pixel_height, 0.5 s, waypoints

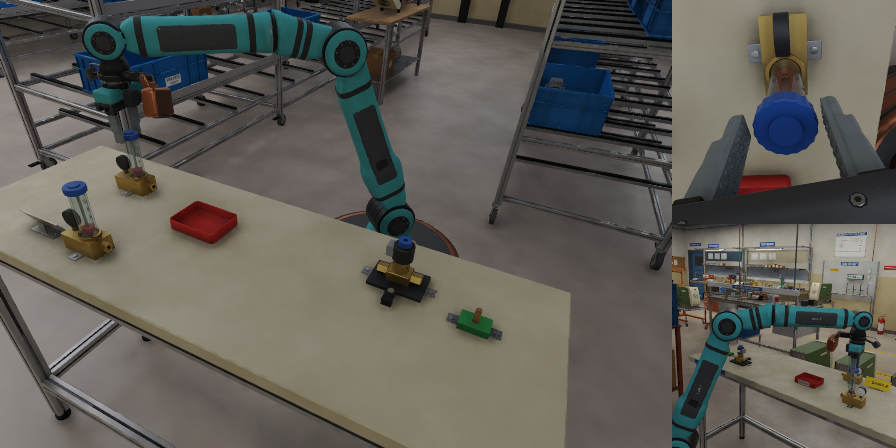R -499 456 1013, 0 100 0, 28 0 96, 53. Base. Camera 620, 3 57 82, 100 -5 0

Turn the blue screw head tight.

R127133164500454500480 B500500500
